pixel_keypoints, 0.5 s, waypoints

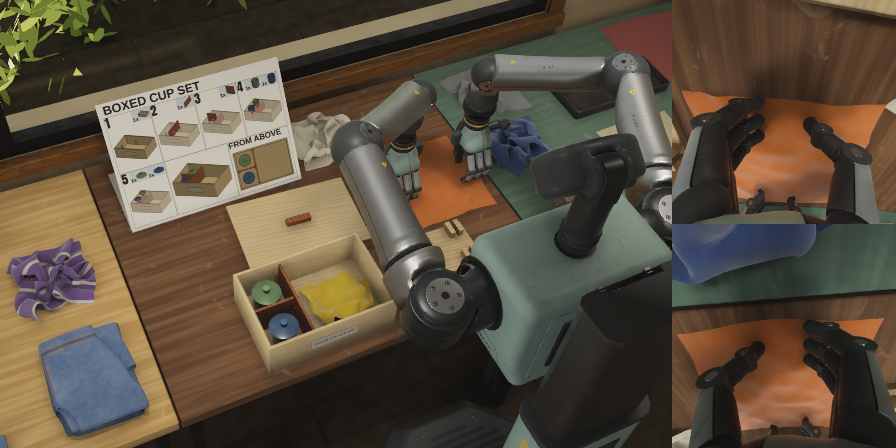R 319 -142 2096, -4 64 77, 43 70 -56, 45, tips 0 -32 145, 23 30 147, 0 30 147, -23 30 147. L 143 -87 2036, -4 63 77, -42 -71 56, 45, tips 0 32 145, 23 -30 147, 0 -31 147, -23 -30 147. Base. Camera 1554, 5 -62 -78

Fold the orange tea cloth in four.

R635363503621404502633427504t500504500i500497500m500496500r500496500 L564395503552436502564461504t500497500i500504500m500504500r500503500 B500500500
